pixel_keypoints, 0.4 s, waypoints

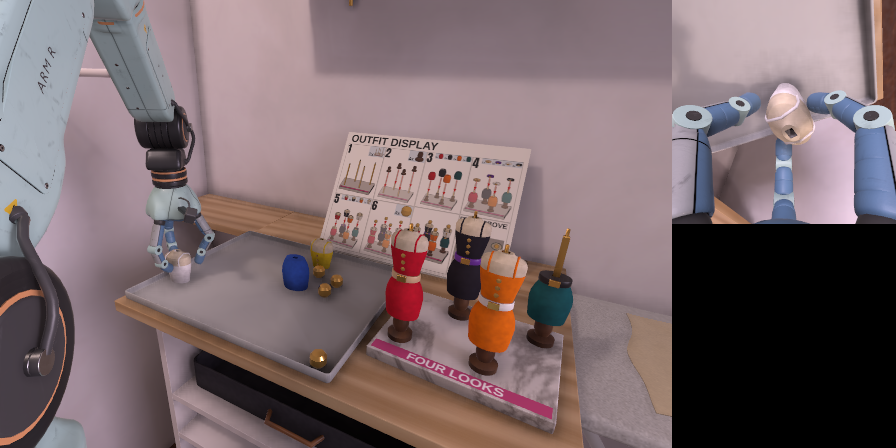R -306 67 740, -3 93 36, -98 4 -17, 50, tips 0 -33 147, 29 16 146, -28 16 146. Base. Camera 385, 3 -93 -36

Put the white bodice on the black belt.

R337462500356548497333549503t500512500i493496500m508496500 B500500500
